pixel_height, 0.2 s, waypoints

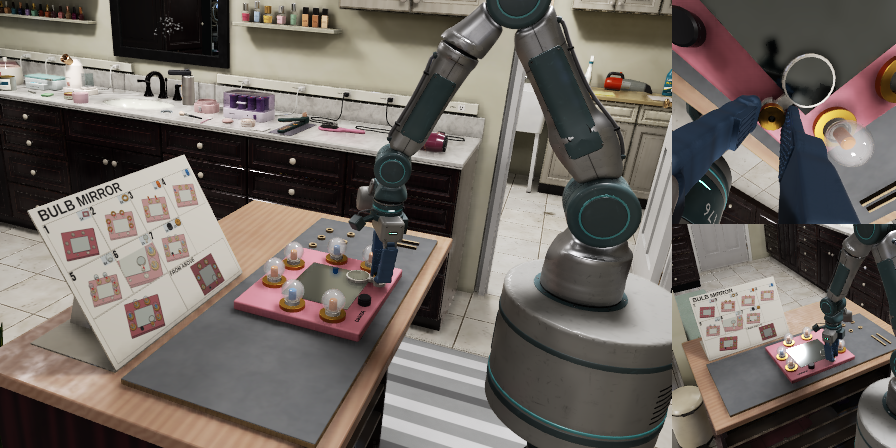R 128 549 1125, -2 100 8, -18 -8 98, 25. Base. Camera 609, 2 37 93, 100 -6 0

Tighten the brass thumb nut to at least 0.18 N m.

R378271060500510500490 B500500500
